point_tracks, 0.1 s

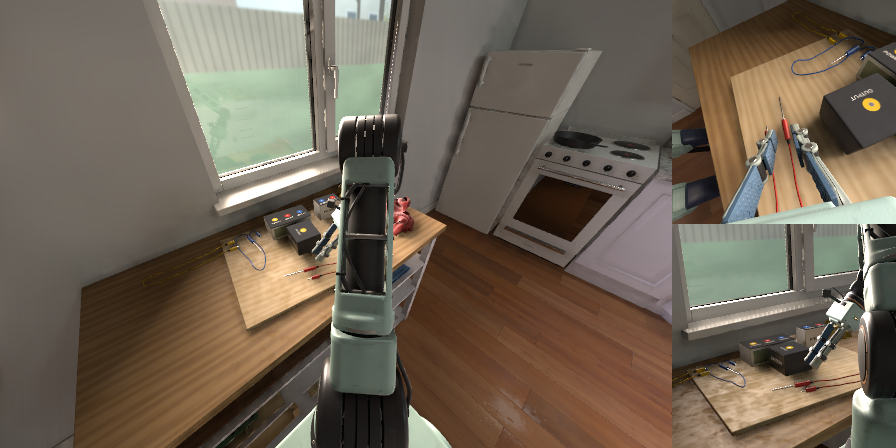R -55 98 769, -62 74 28, -36 -58 73, 26. Base. Camera 639, 0 -79 -62
0: (340.6, 225.9, 0.734)
1: (321.0, 256.2, 0.752)
2: (316.8, 247.0, 0.785)
base: (0.000, 0.000, 0.000)

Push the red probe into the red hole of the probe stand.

0: (332.2, 233.1, 0.740)
1: (312.7, 262.9, 0.757)
2: (309.1, 253.5, 0.791)
